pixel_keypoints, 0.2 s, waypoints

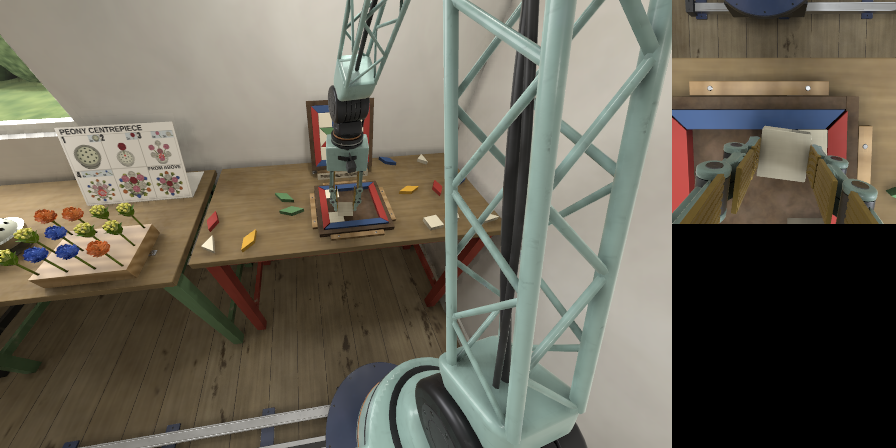R 34 -75 809, 1 67 74, -100 0 1, 54. Base. Camera 652, 0 -67 -75

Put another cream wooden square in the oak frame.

R520429519527468519511469518 B500500500
